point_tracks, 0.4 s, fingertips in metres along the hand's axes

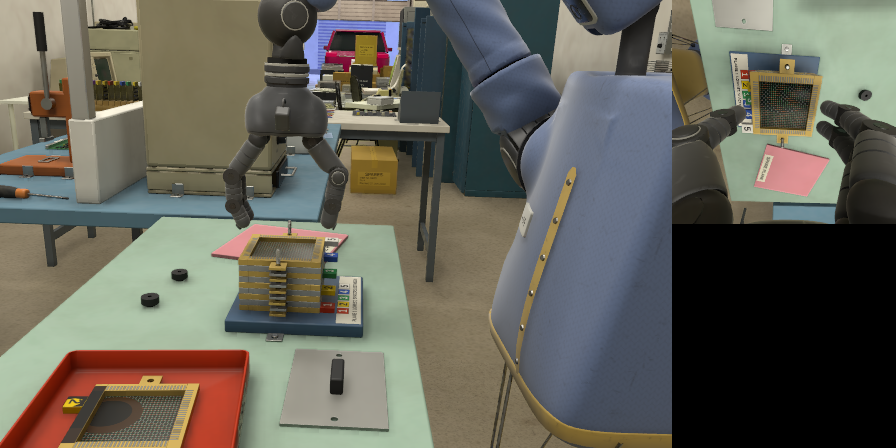R -72 -16 842, -4 96 28, -100 -5 3, 98, tips 0 -62 177, 15 58 178, -15 58 178. Base. Camera 379, 3 -96 -29
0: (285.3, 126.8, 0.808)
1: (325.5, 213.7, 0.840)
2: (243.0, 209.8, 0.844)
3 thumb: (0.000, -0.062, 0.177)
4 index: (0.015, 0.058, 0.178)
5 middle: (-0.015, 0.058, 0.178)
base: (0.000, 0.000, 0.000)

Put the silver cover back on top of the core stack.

0: (292.8, 123.0, 0.773)
1: (324.1, 213.2, 0.806)
2: (259.1, 210.3, 0.809)
3 thumb: (0.000, -0.050, 0.177)
4 index: (0.015, 0.039, 0.178)
5 middle: (-0.015, 0.039, 0.178)
